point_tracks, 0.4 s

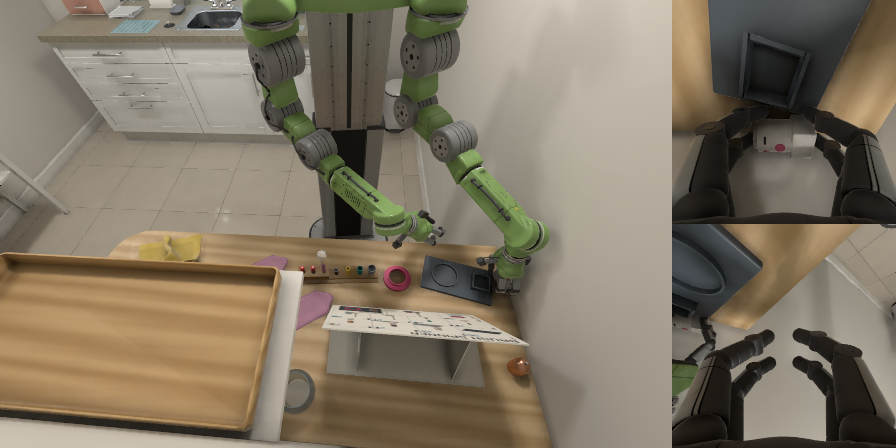R 310 18 967, 68 11 73, -51 -64 57, 20, tips 18 -18 146, 18 18 147, -18 18 146, -18 -18 146. L 512 173 940, 17 59 79, 6 -81 59, 37, tips 18 28 145, 18 -25 145, -18 -40 147, -18 41 147. Base. Camera 1706, -3 -59 -81
0: (412.9, 224.5, 0.879)
1: (435.4, 232.6, 0.955)
2: (426.9, 224.6, 0.978)
3: (0.018, -0.018, 0.146)
4: (0.018, 0.018, 0.147)
5: (-0.018, 0.018, 0.146)
6: (-0.018, -0.018, 0.146)
10: (509.4, 259.5, 0.845)
11: (495.9, 270.0, 0.957)
12: (500.6, 286.8, 0.923)
13: (0.018, 0.028, 0.145)
14: (0.018, -0.025, 0.145)
15: (-0.018, -0.040, 0.147)
16: (-0.018, 0.041, 0.147)
base: (0.000, 0.000, 0.000)

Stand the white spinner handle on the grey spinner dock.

0: (412.9, 224.4, 0.879)
1: (435.5, 232.6, 0.955)
2: (426.9, 224.6, 0.978)
3: (0.018, -0.017, 0.146)
10: (510.8, 257.7, 0.836)
11: (496.5, 266.4, 0.953)
12: (502.5, 287.6, 0.910)
13: (0.018, 0.034, 0.147)
14: (0.018, -0.034, 0.147)
15: (-0.018, -0.031, 0.147)
16: (-0.018, 0.031, 0.147)
